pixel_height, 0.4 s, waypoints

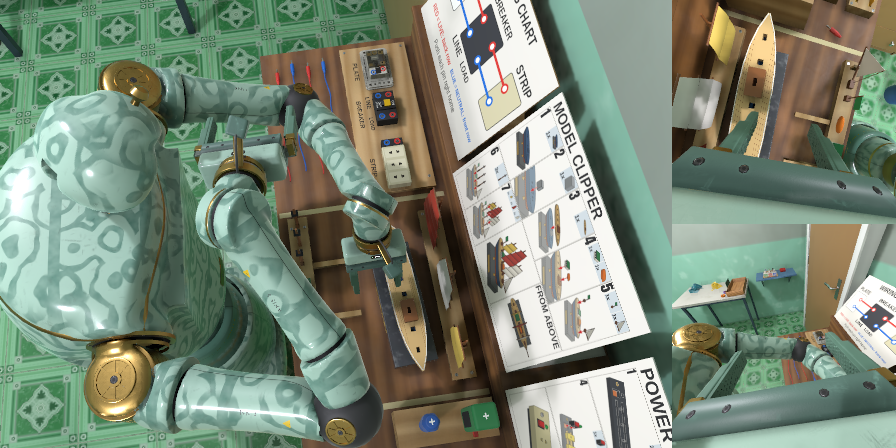R -149 733 455, -2 40 92, 99 -12 7, 110. L 45 1084 304, 8 92 -38, -99 1 -17, 70. Base. Camera 1225, -3 93 37, 100 3 0

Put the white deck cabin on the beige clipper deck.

R250120492500500500500 L303290064529505506500 B500500500
